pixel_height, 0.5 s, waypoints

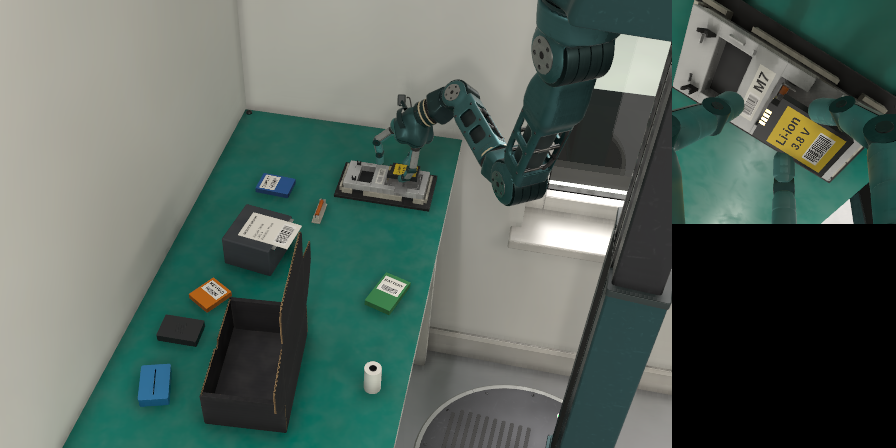R 139 1270 1560, -23 97 6, 94 24 -25, 54, tips 0 -43 153, 26 15 154, -29 16 154. Base. Camera 1340, 0 68 73, 100 0 0

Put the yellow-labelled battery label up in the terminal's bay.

R397170054499500501485t500500500i484490493m518490493 B500500500
